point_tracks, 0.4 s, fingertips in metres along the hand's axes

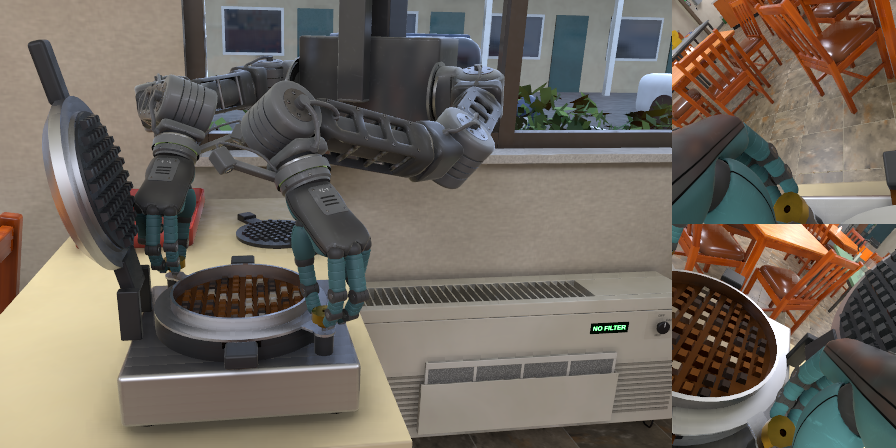R -220 48 822, -3 95 30, -14 29 -95, 22, tips 15 28 124, 23 65 125, 6 65 125, -10 40 61. L -12 94 672, -2 96 29, -64 -24 73, 22, tips 15 -28 124, 24 -65 126, 6 -65 125, -10 -43 56. Base. Camera 1261, 2 -96 -29
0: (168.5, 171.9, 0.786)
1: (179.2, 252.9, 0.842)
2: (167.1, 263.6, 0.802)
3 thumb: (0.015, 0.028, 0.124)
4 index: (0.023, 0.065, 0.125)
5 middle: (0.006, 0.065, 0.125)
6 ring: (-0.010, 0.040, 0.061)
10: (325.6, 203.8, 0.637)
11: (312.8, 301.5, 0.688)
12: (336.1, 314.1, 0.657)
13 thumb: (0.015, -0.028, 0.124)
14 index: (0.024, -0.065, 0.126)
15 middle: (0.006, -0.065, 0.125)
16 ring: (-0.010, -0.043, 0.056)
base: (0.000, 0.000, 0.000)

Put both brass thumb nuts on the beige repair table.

0: (168.1, 169.7, 0.785)
1: (171.1, 253.3, 0.831)
2: (176.1, 259.6, 0.808)
3 thumb: (0.017, 0.051, 0.116)
4 index: (0.022, 0.053, 0.121)
5 middle: (0.006, 0.054, 0.121)
6 ring: (-0.010, 0.040, 0.058)
10: (326.1, 203.7, 0.637)
11: (317.4, 303.7, 0.682)
12: (332.4, 311.7, 0.662)
13 thumb: (0.019, -0.051, 0.117)
14 index: (0.022, -0.053, 0.122)
15 middle: (0.006, -0.055, 0.122)
